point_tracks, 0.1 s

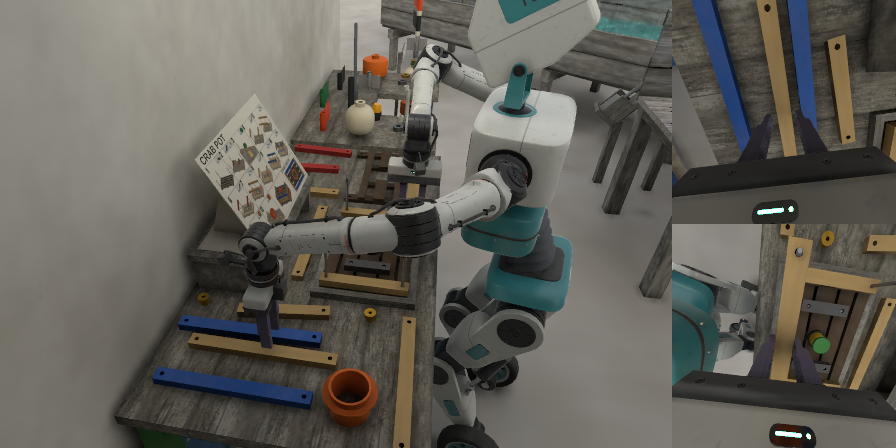R 196 -16 1288, 1 81 58, -98 -11 16, 31. L -146 244 1084, 1 81 58, 19 -57 80, 43. Base. Camera 900, -1 -81 -58
0: (412.9, 177.6, 1.218)
1: (418.7, 217.9, 1.284)
2: (399.3, 216.0, 1.292)
10: (264.3, 293.2, 1.014)
11: (273.5, 322.1, 1.109)
12: (265.1, 343.4, 1.059)
base: (0.000, 0.000, 0.000)

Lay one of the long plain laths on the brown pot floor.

0: (412.5, 179.5, 1.222)
1: (415.6, 219.3, 1.289)
2: (401.6, 217.9, 1.295)
10: (267.9, 295.9, 1.017)
11: (274.1, 324.3, 1.112)
12: (265.7, 345.5, 1.062)
